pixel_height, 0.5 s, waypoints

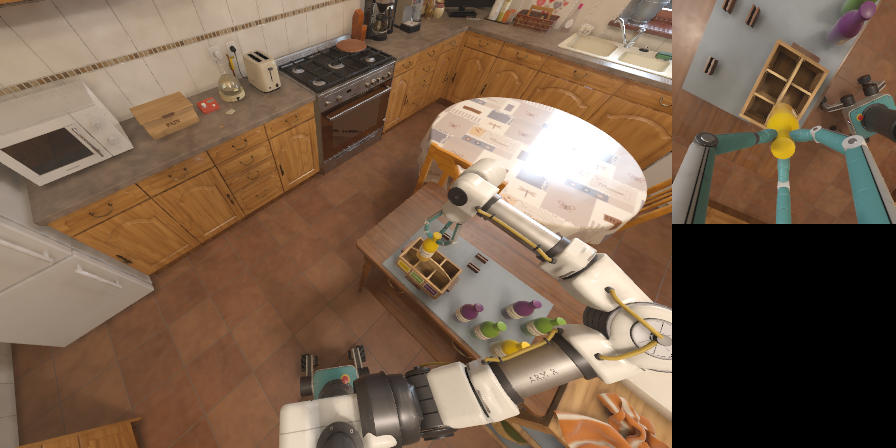R 351 690 389, -1 100 -1, -75 -2 -66, 18, tips 0 -16 198, 11 8 199, -15 8 199. Base. Camera 980, 0 84 54, 100 1 0

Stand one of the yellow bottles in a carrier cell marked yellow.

R426233290501500501510t500528489i467480482m536477481 B500500500
